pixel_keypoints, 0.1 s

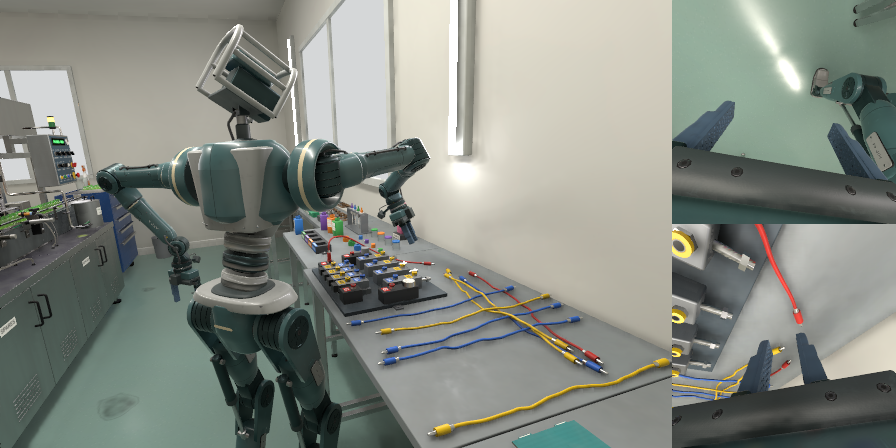R 287 58 1361, 42 91 -1, 48 -22 85, 29. L -544 282 1337, 7 97 22, 88 4 -47, 110. Base. Camera 1332, -6 -97 -22

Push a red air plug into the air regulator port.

R560484513576527511579522512 L347566500 B500500500
